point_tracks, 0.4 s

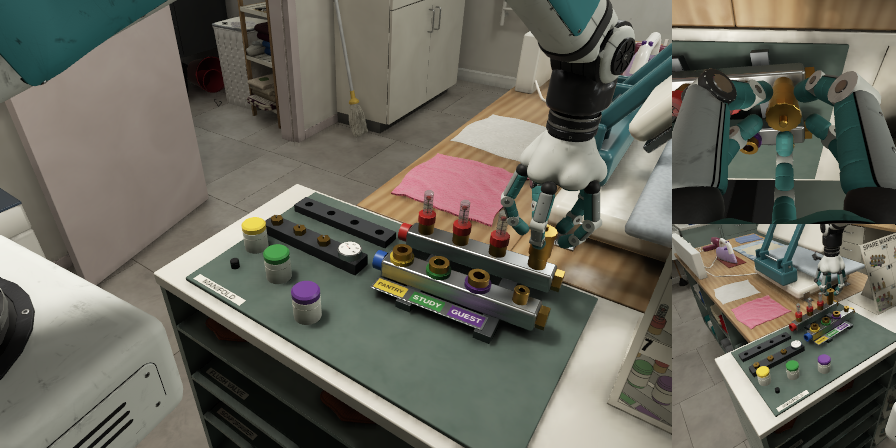R 301 7 712, 3 83 56, -1 56 -83, 43, tips 0 -30 146, 27 -10 146, 18 23 146, -17 24 146, -28 -9 146. Base. Camera 538, -3 -83 -56
0: (564.1, 152.2, 0.644)
1: (537.8, 216.0, 0.738)
2: (552.8, 241.2, 0.686)
3: (0.000, -0.030, 0.146)
4: (0.027, -0.010, 0.146)
5: (0.018, 0.023, 0.146)
6: (-0.017, 0.024, 0.146)
7: (-0.028, -0.009, 0.146)
base: (0.000, 0.000, 0.000)

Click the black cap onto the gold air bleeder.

0: (566.6, 137.2, 0.633)
1: (539.3, 204.1, 0.726)
2: (555.1, 228.6, 0.674)
3: (0.000, -0.028, 0.147)
4: (0.027, -0.008, 0.147)
5: (0.017, 0.023, 0.146)
6: (-0.017, 0.023, 0.146)
7: (-0.027, -0.009, 0.147)
